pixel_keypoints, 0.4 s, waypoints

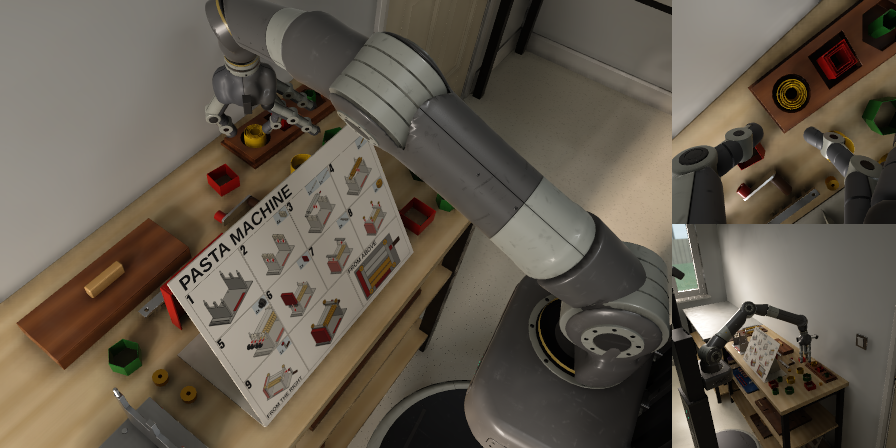R -171 -192 1169, -6 46 88, 99 -11 13, 48, tips 0 -37 176, 30 125 156, 0 34 178, -30 124 157. Base. Camera 915, 5 -61 -79

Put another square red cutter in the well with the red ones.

R391335467373399464406376480t500500500i500500500m500499500r500500500 B500500500
